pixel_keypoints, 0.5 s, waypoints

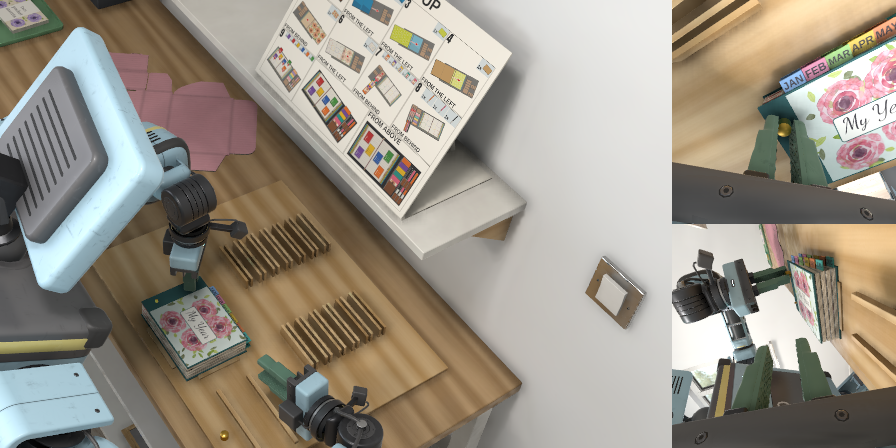R -112 237 1518, -70 -46 54, -2 78 63, 24. L -263 102 1695, -10 68 73, -11 72 -69, 13. Base. Camera 1380, 10 -69 -72

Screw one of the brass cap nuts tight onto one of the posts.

R481778500 L354516500352590501358574499 B500500500
